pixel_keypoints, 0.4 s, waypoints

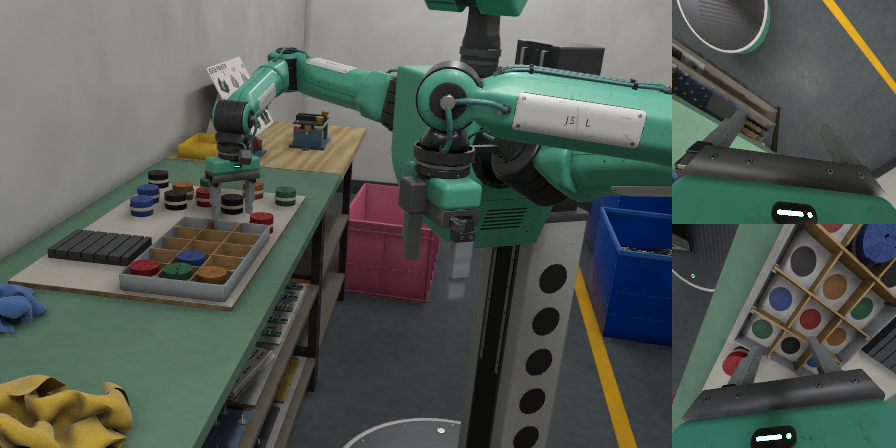R -230 -31 1539, -6 94 33, -82 14 -55, 70. L 115 54 835, -5 94 34, 32 34 -89, 110. Base. Camera 594, 5 -94 -34

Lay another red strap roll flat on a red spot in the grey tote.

R425391558440461556407468558 L604422501619598500572535500 B500500500
